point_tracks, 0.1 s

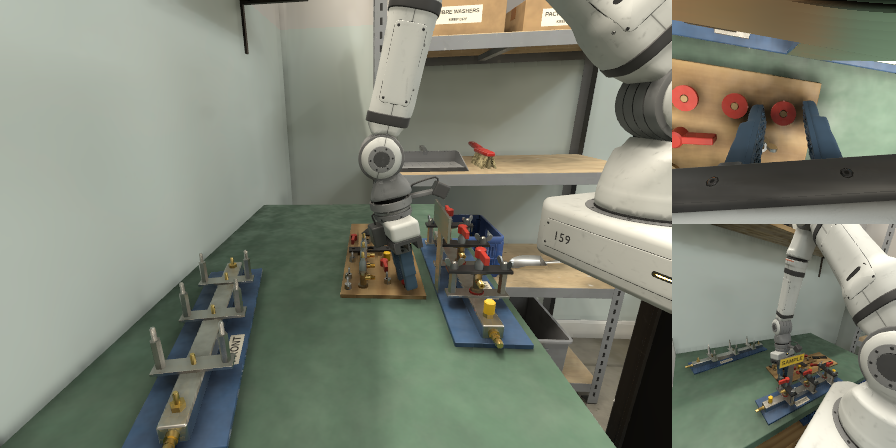R 127 96 633, 24 92 30, 16 27 -95, 32. Base. Camera 320, -3 -95 -31
0: (392.3, 214.5, 0.598)
1: (400.5, 270.7, 0.658)
2: (410.6, 282.6, 0.608)
base: (0.000, 0.000, 0.000)

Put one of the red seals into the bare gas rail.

0: (392.3, 214.4, 0.598)
1: (403.4, 274.2, 0.643)
2: (407.3, 278.7, 0.624)
